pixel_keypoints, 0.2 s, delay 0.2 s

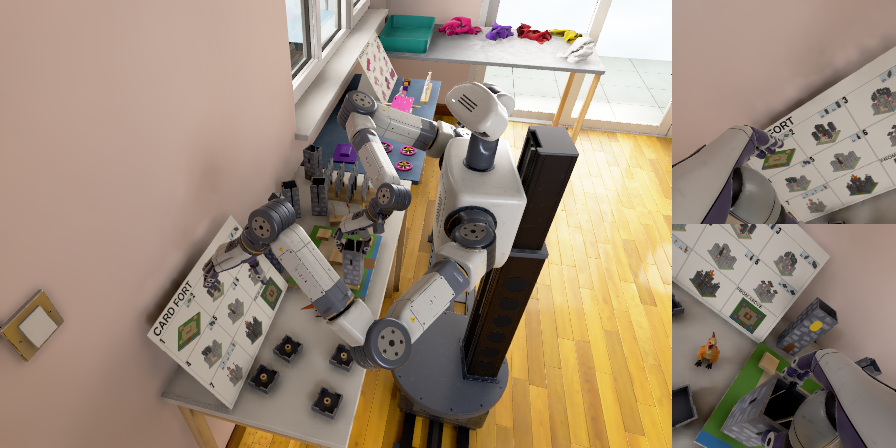R 49 71 1278, 2 76 65, -96 -15 21, 49, tips 15 13 124, 23 78 125, 7 77 125, -10 43 55, -22 42 51. L -220 123 996, 2 76 65, 99 7 -11, 96, tips 15 12 123, 21 -106 124, 4 -106 125, -13 -107 122, -28 -104 102. Base. Camera 1060, -2 -76 -65

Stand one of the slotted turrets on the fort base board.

R516489502525539503507534500t501509499i500496500m500495499r500500500l501500501 L393522500
